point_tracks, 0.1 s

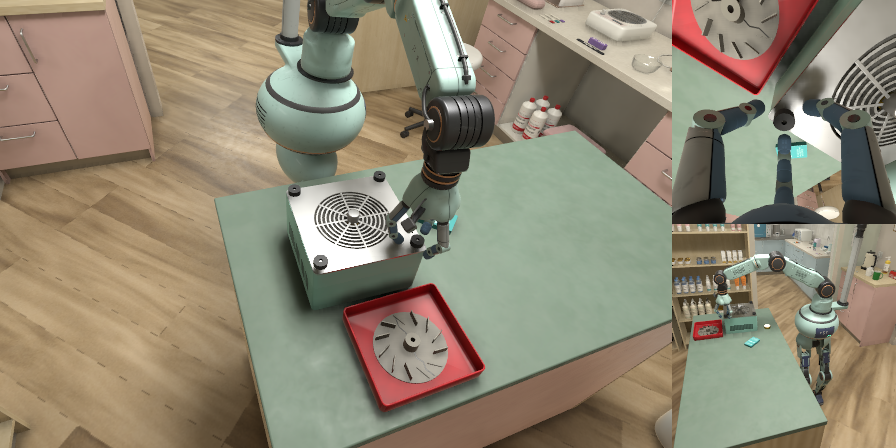R 152 28 744, -7 67 74, -43 -69 59, 50, tips 0 -33 147, 29 16 147, -28 17 147. Base. Camera 1560, 7 -67 -74
0: (433.3, 190.7, 0.655)
1: (427.8, 251.8, 0.723)
2: (407.0, 225.2, 0.764)
3: (0.000, -0.033, 0.147)
4: (0.029, 0.016, 0.147)
5: (-0.028, 0.017, 0.147)
base: (0.000, 0.000, 0.000)

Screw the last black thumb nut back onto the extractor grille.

0: (434.8, 186.5, 0.649)
1: (429.0, 248.7, 0.716)
2: (407.9, 221.9, 0.757)
3: (0.000, -0.034, 0.147)
4: (0.028, 0.016, 0.147)
5: (-0.029, 0.018, 0.147)
